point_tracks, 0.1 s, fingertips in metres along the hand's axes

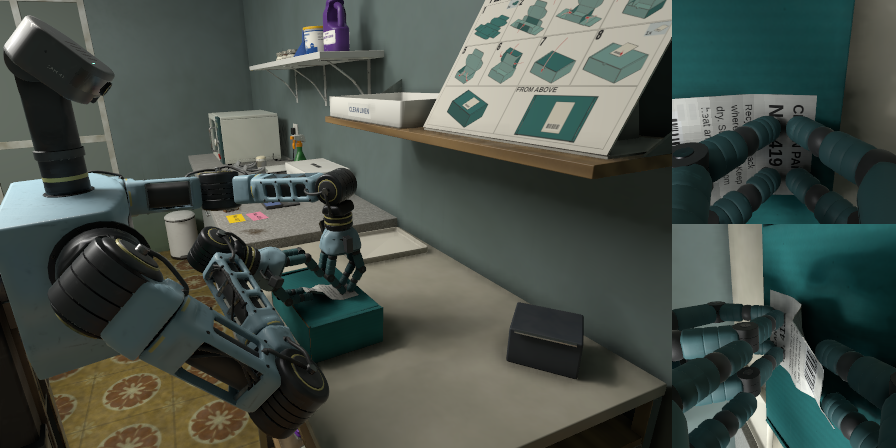R -57 120 891, 78 33 53, -42 91 6, 36, tips 19 -26 131, 19 26 131, -19 32 130, -19 -26 131. L 15 131 930, 6 94 33, 90 -20 38, 3, tips 19 9 131, 19 -10 131, -19 -10 131, -19 9 131. Base. Camera 1403, -4 -94 -33
0: (258.3, 264.4, 0.827)
1: (313.7, 267.9, 0.889)
2: (302.7, 291.9, 0.892)
3 thumb: (0.019, -0.026, 0.131)
4 index: (0.019, 0.026, 0.131)
5 middle: (-0.019, 0.032, 0.130)
6 ring: (-0.019, -0.026, 0.131)
10: (338.3, 231.7, 0.890)
11: (346.2, 281.3, 0.934)
12: (337.0, 283.9, 0.926)
13 thumb: (0.019, 0.009, 0.131)
14 index: (0.019, -0.010, 0.131)
15 middle: (-0.019, -0.010, 0.131)
16 ring: (-0.019, 0.009, 0.131)
base: (0.000, 0.000, 0.000)

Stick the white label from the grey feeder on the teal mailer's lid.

0: (258.8, 266.5, 0.814)
1: (311.9, 268.0, 0.888)
2: (301.4, 292.5, 0.888)
5 middle: (-0.019, 0.029, 0.131)
10: (338.3, 234.7, 0.893)
11: (346.8, 283.8, 0.938)
12: (335.9, 286.8, 0.928)
13 thumb: (0.019, 0.011, 0.132)
14 index: (0.019, -0.012, 0.132)
15 middle: (-0.019, -0.012, 0.133)
16 ring: (-0.019, 0.010, 0.132)
